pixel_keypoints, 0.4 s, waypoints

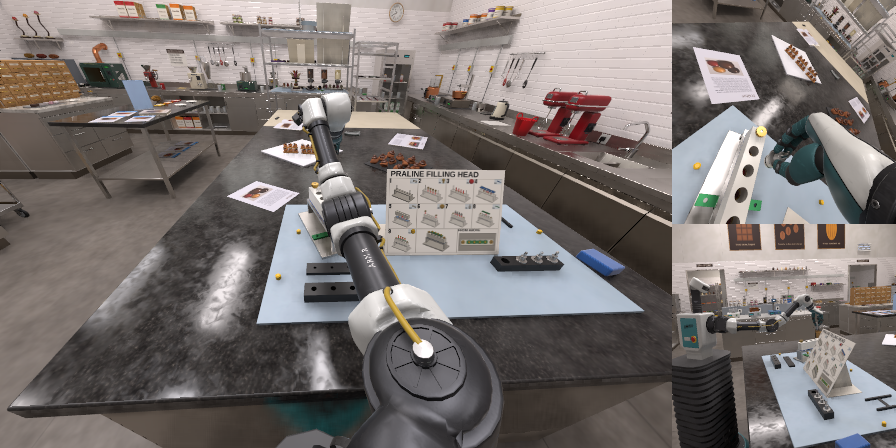R -39 -203 785, -3 81 58, -18 -57 80, 7, tips 14 34 124, 24 55 125, 6 56 125, -10 43 56, -22 42 51. Base. Head -58 34. Camera 563, 3 -81 -58

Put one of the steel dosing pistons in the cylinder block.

R482380567482430568481427556t500513496i498495498m500493497r500500500l500500500 B500500500
